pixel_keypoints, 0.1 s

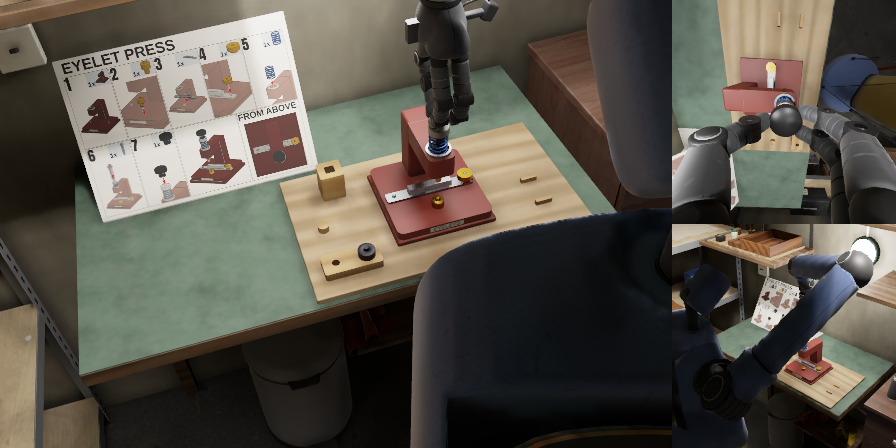R 157 -183 1100, 8 69 72, 25 68 -69, 32, tips 0 -28 176, 15 28 178, -15 26 178. Base. Camera 932, -9 -69 -72

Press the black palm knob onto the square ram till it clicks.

R602218500597311496606330505t500527489i500478493m500479493
